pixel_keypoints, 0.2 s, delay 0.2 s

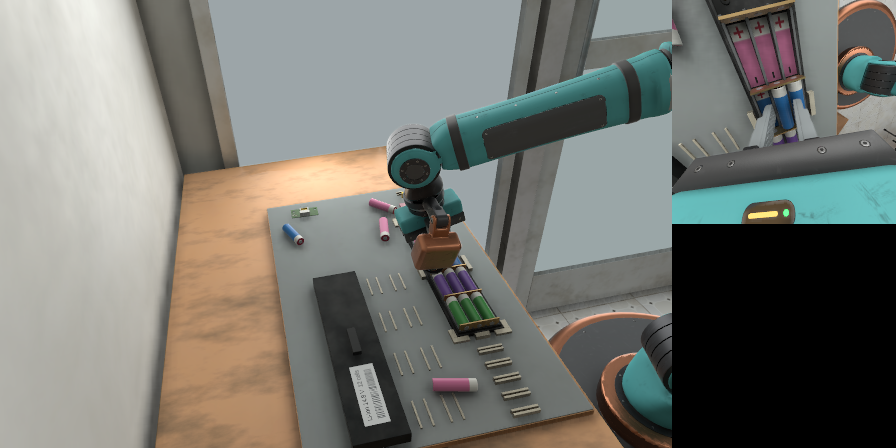R 196 56 948, 32 74 59, 93 -37 -4, 26. Camera 648, -6 -81 -58

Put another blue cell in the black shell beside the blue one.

R587460492587541493613526493
